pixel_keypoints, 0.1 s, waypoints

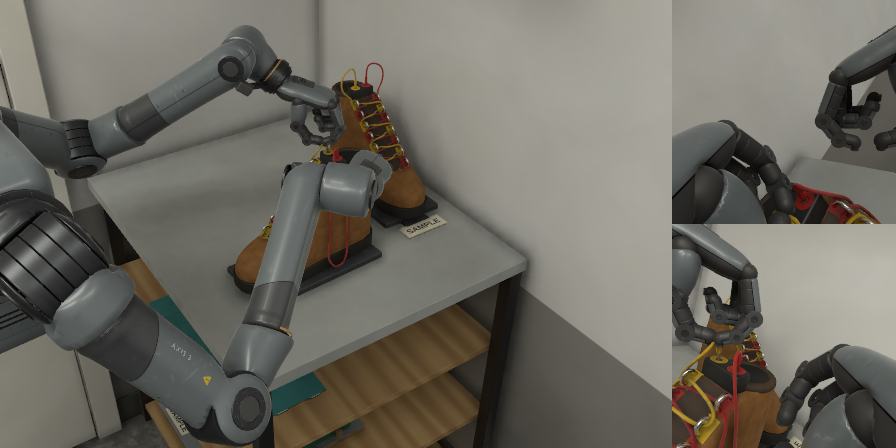R 31 -59 1361, -15 40 90, 52 -75 42, 4, tips 17 32 107, 25 61 109, 6 44 75, -13 40 67. L -19 -143 1420, 21 87 44, -98 16 15, 0, tips 16 -38 107, 24 -49 108, 6 -44 71, -13 -41 63. Base. Camera 951, 0 -81 -58

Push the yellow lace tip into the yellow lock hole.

R531399500514455500521441500t500499500i500500500m500500499r500500500 L476293505483388505497384504t502493497i500506497m500500498r500500500 B500500500
